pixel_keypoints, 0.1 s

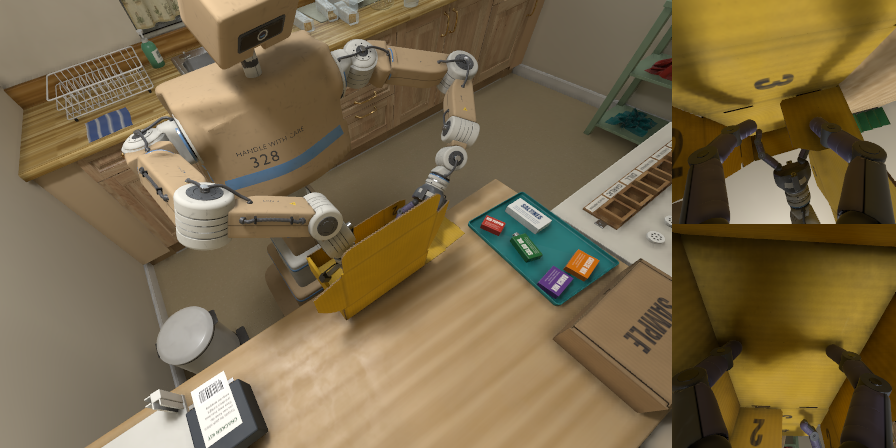R 67 136 819, 30 46 84, -55 -63 54, 92, tips 0 -54 146, 0 54 146. L 204 28 850, -46 87 17, 57 43 -70, 58, tips 0 37 146, 0 -38 147. Base. Camera 1609, -12 -59 -80

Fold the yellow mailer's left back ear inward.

R512549506537598503510551508t500498500i500498501 L580462490573530495552514483t500499500i500501500 B500500500
